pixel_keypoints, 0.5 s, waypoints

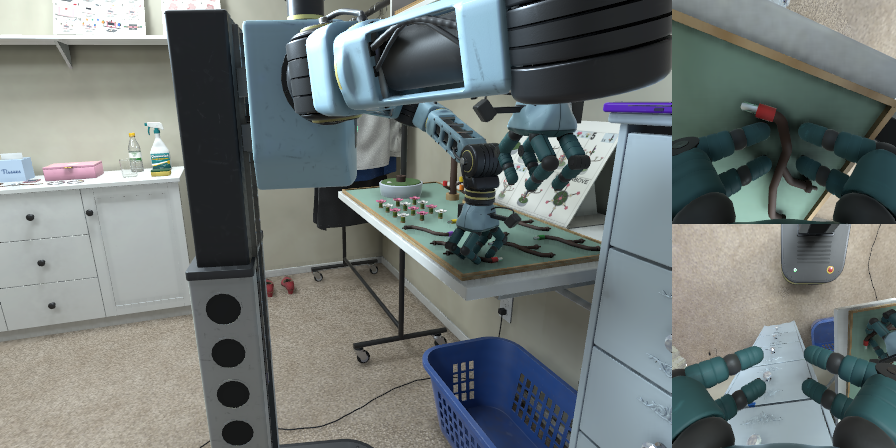R 274 -44 587, 3 96 29, -9 -28 95, 34, tips 19 -25 109, 19 25 110, -19 25 110, -19 -26 110. L 298 84 903, 3 96 28, -82 18 -53, 23, tips 19 20 108, 19 -20 108, -19 -20 108, -19 19 108. Base. Camera 1168, -3 -96 -29

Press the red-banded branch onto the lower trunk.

R705318500707459496685445504t500500500i500500500m500500500r500500500 L641478501632561504642555498t500494500i500505501m500505501r500495501 B500500500
